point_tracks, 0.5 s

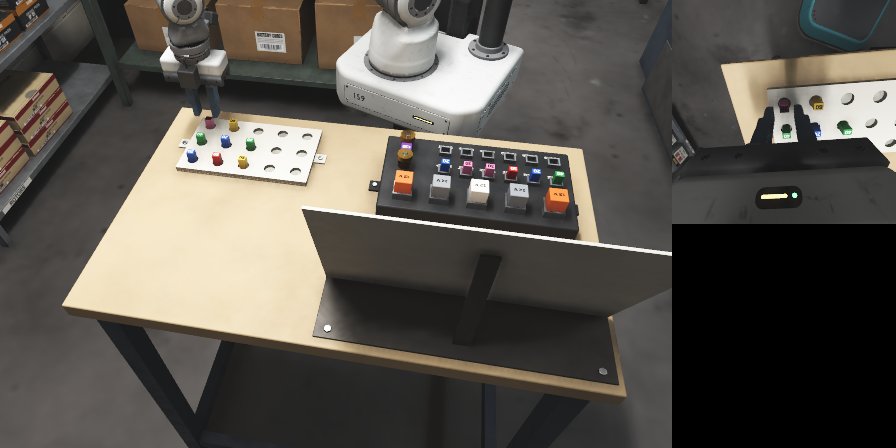R -254 -225 1021, 2 65 76, 98 12 -12, 27. Base. Camera 679, -2 -65 -76
0: (191.6, 53.4, 0.930)
1: (194.1, 107.2, 1.024)
2: (216.7, 109.5, 1.018)
base: (0.000, 0.000, 0.000)

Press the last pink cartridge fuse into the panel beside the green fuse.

0: (193.1, 57.6, 0.936)
1: (196.0, 110.8, 1.030)
2: (217.1, 112.9, 1.025)
